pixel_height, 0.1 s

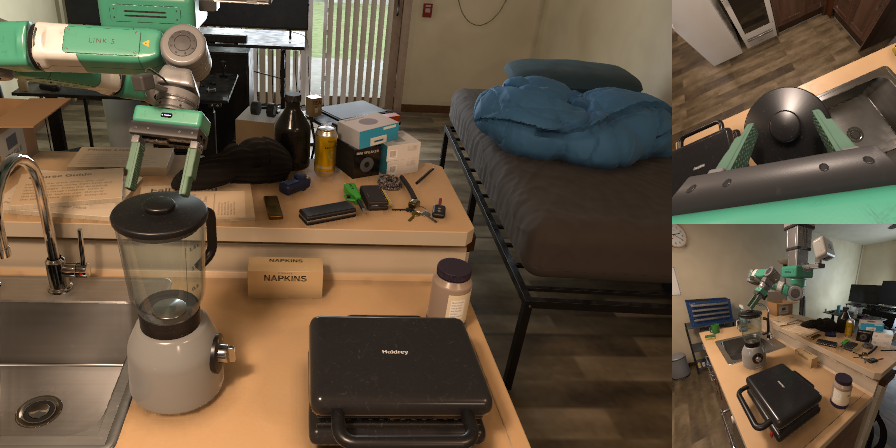R -254 395 828, -11 76 -64, -99 0 17, 77. Base. Camera 801, 3 48 88, 100 -5 0

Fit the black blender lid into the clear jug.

R157157441500500500500
